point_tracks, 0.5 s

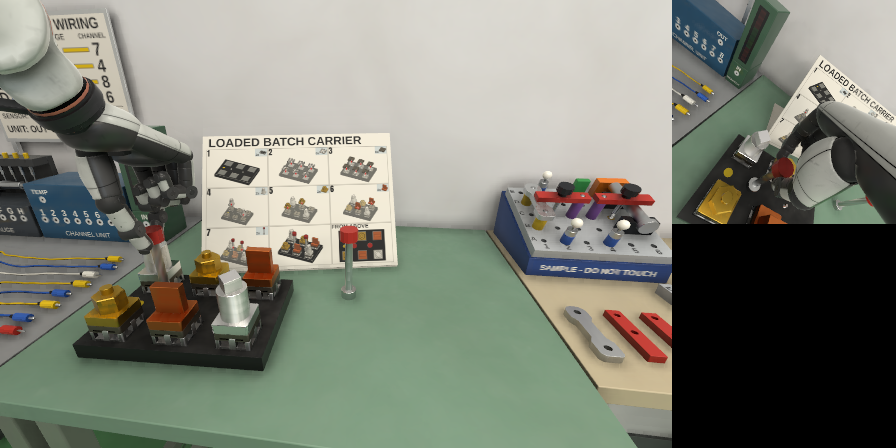R -282 14 474, 2 91 42, 9 -42 90, 11, tips 15 45 177, 26 91 178, 9 63 99, -14 58 88, -31 58 79. Base. Camera 1180, -1 -92 -40
0: (123.6, 152.4, 0.424)
1: (140.9, 236.9, 0.460)
2: (153.9, 227.9, 0.488)
3: (0.015, 0.045, 0.177)
4: (0.026, 0.091, 0.178)
5: (0.009, 0.063, 0.099)
6: (-0.014, 0.058, 0.088)
7: (-0.031, 0.058, 0.079)
base: (0.000, 0.000, 0.000)

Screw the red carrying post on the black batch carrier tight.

0: (123.2, 152.3, 0.423)
1: (139.0, 238.1, 0.456)
2: (154.9, 227.0, 0.490)
3: (0.018, 0.041, 0.176)
4: (0.025, 0.096, 0.177)
7: (-0.030, 0.058, 0.079)
